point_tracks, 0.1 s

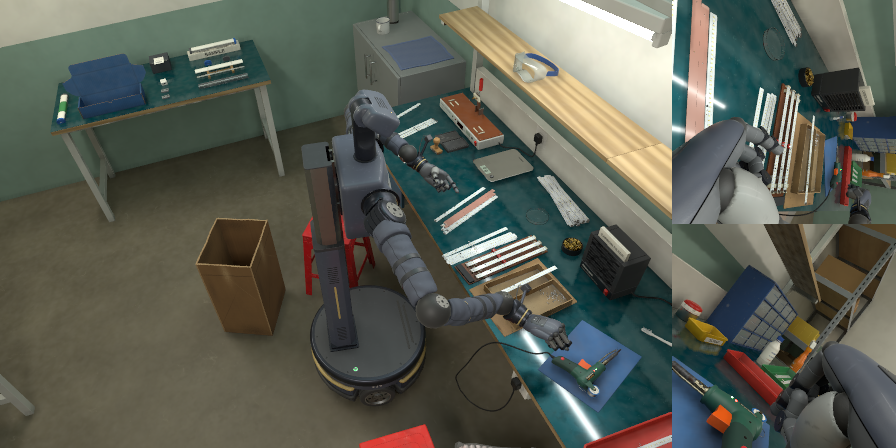R 688 372 1575, 58 79 17, 50 -18 -85, 0, tips 21 44 80, 17 47 124, 6 44 74, -10 41 66, -22 38 59. L 425 -144 2005, 21 61 -77, -83 -30 -47, 56, tips 15 2 124, 15 -95 126, 6 -44 74, -10 -40 66, -21 -39 59. Base. Camera 2293, -10 -71 -70
0: (543.7, 316.2, 1.554)
1: (561.3, 346.6, 1.584)
2: (567.1, 346.8, 1.567)
3: (0.021, 0.044, 0.080)
4: (0.017, 0.047, 0.124)
5: (0.006, 0.044, 0.074)
6: (-0.010, 0.041, 0.066)
7: (-0.022, 0.038, 0.059)
10: (435.1, 168.7, 2.096)
11: (438.9, 182.0, 1.987)
12: (453.5, 188.6, 2.022)
13: (0.015, 0.002, 0.124)
14: (0.015, -0.095, 0.126)
15: (0.006, -0.044, 0.074)
16: (-0.010, -0.040, 0.066)
17: (-0.021, -0.039, 0.059)
base: (0.000, 0.000, 0.000)

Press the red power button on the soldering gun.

0: (543.1, 318.2, 1.562)
1: (560.6, 348.5, 1.591)
2: (566.4, 348.6, 1.574)
4: (0.017, 0.048, 0.125)
10: (435.1, 168.7, 2.096)
11: (438.8, 182.0, 1.987)
12: (453.5, 188.6, 2.022)
14: (0.015, -0.096, 0.126)
